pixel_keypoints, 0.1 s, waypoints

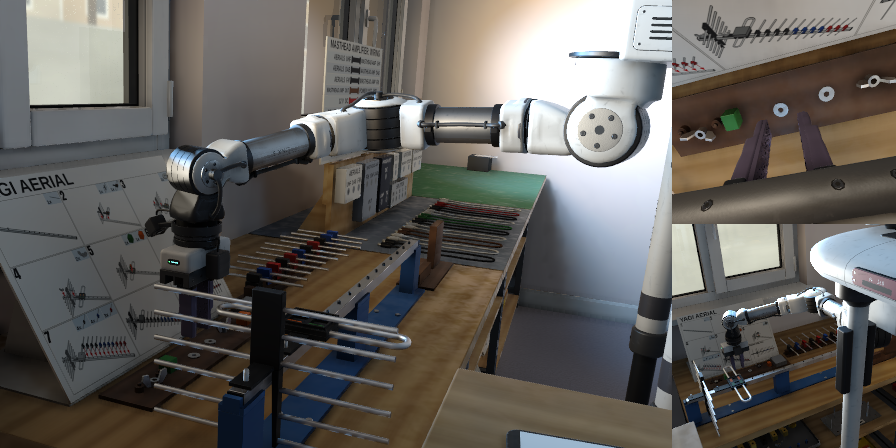R -202 144 961, -5 97 22, 36 -18 92, 28. Base. Camera 410, 6 -98 -21

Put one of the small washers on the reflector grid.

R361532501351660501369644501 B499500500
